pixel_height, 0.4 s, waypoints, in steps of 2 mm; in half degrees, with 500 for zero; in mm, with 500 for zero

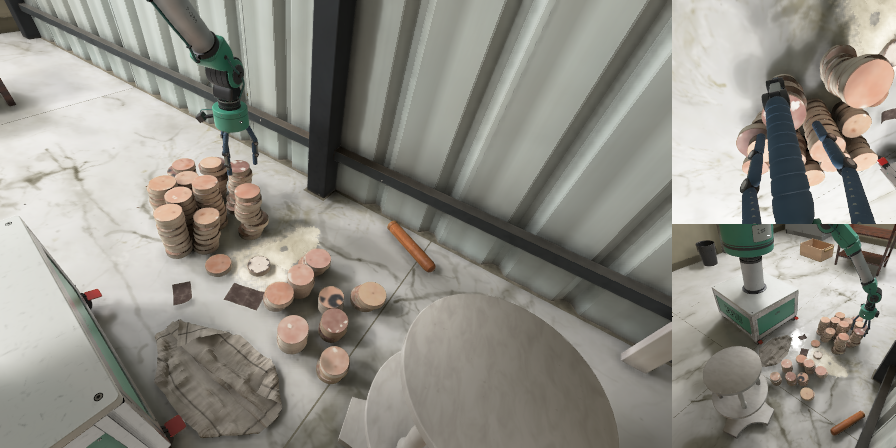R -273 641 926, 0 100 -1, 73 0 -69, 98. Camera 814, 6 69 72, 100 -9 0

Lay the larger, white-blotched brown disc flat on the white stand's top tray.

R237165081501500500500
